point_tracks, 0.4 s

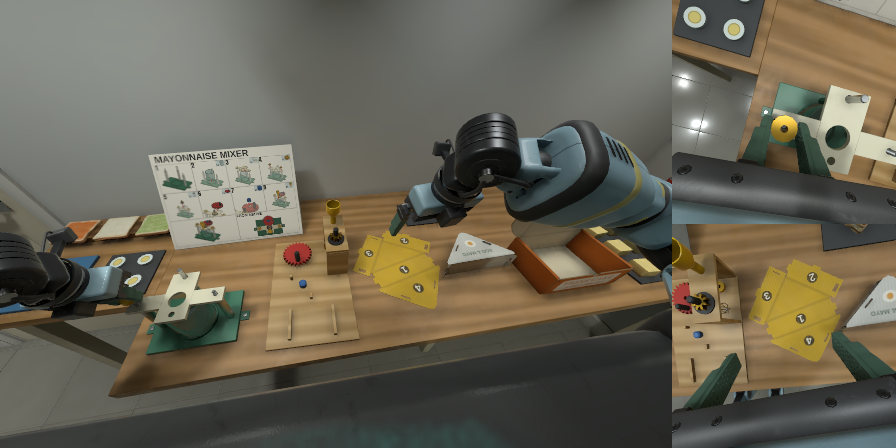R 178 1 475, -7 45 89, 97 -18 17, 109. L -425 149 453, -8 45 89, 98 -13 15, 29. Base. Head -8 44. Camera 580, 0 -72 -69
0: (448.5, 190.5, 0.369)
1: (390.8, 229.1, 0.464)
2: (445.7, 218.0, 0.486)
10: (65.8, 284.6, 0.346)
11: (138.1, 294.6, 0.457)
12: (111.0, 299.0, 0.449)
base: (0.000, 0.000, 0.000)
head: (-0.141, 0.768)

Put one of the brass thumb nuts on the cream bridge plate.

0: (448.5, 190.5, 0.369)
1: (390.8, 229.2, 0.464)
2: (445.7, 218.1, 0.487)
10: (68.4, 285.6, 0.348)
11: (136.8, 295.6, 0.458)
12: (116.1, 299.0, 0.452)
head: (-0.140, 0.767)
